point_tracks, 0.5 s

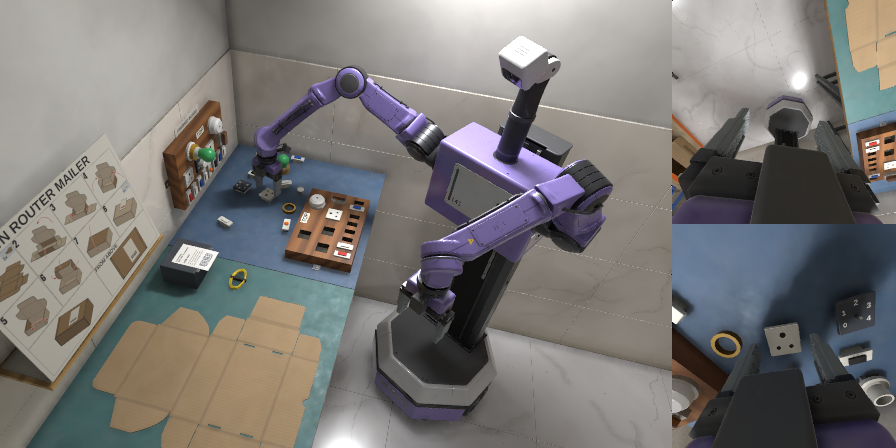R -242 -129 1716, -7 72 69, -83 -43 36, 72. L 189 218 1078, -7 72 69, -69 -54 48, 94. Base. Camera 1162, 7 -72 -69
0: (266.2, 159.6, 1.632)
1: (277.2, 192.0, 1.699)
2: (257.2, 181.7, 1.732)
10: (430.5, 286.5, 0.995)
11: (400.0, 304.3, 1.106)
12: (439.4, 336.6, 1.050)
base: (0.000, 0.000, 0.000)

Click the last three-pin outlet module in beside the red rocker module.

0: (266.4, 161.8, 1.639)
1: (277.2, 194.1, 1.705)
2: (257.5, 183.6, 1.738)
10: (430.8, 286.7, 0.995)
11: (400.2, 304.4, 1.105)
12: (439.6, 336.7, 1.050)
